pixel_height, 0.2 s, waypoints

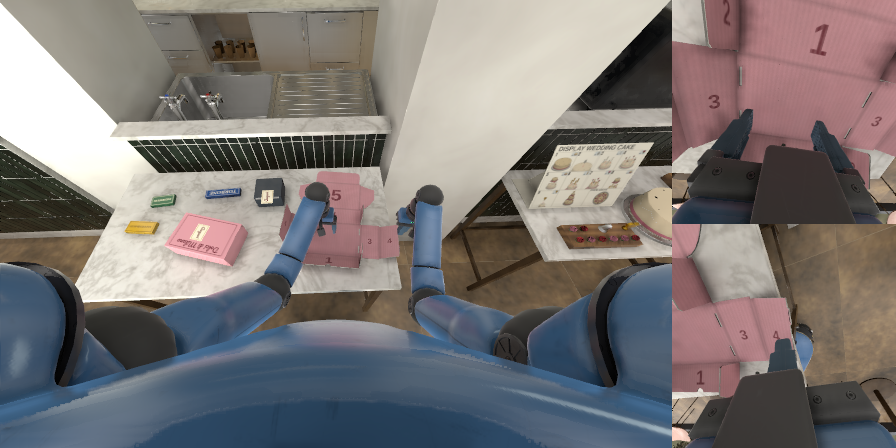R 252 770 410, -14 99 1, 99 14 -8, 0. L -54 786 428, 2 100 -1, 100 -2 -9, 85. Base. Head 0 60. Camera 865, 0 87 50, 100 0 0

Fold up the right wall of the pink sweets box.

R403234061500501503501 L322233033501500501500 B500500500 E499500
